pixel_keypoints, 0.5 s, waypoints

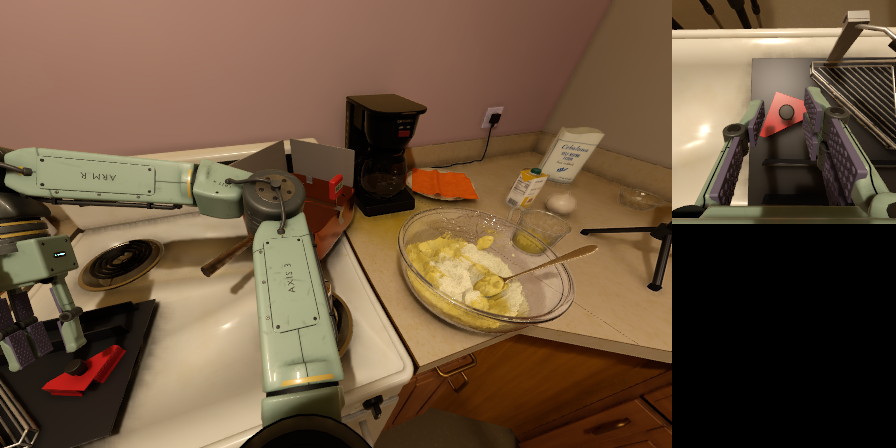R -405 169 326, 19 97 12, -95 21 -22, 38. Base. Camera 1359, 0 -78 -62

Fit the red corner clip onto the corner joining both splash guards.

R181568491238675490184701473 B500500500
